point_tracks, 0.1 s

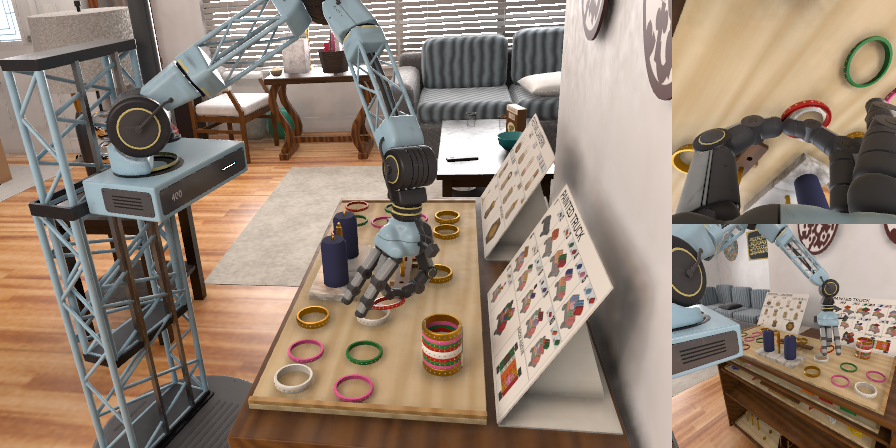R 137 150 1286, -2 94 35, -90 13 -41, 0, tips 0 -13 158, 30 110 168, 0 7 160, -30 111 168. Base. Camera 723, -7 -91 -40
0: (403.8, 241.6, 1.244)
1: (404.6, 294.0, 1.290)
2: (396.3, 295.8, 1.282)
3: (0.000, -0.013, 0.158)
4: (0.030, 0.110, 0.168)
5: (0.000, 0.007, 0.160)
6: (-0.030, 0.111, 0.168)
base: (0.000, 0.000, 0.000)

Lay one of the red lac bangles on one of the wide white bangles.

0: (391.3, 238.6, 1.257)
1: (392.0, 290.5, 1.304)
2: (383.8, 292.2, 1.295)
3: (0.000, -0.007, 0.154)
4: (0.030, 0.102, 0.173)
5: (0.000, -0.003, 0.154)
6: (-0.030, 0.108, 0.170)
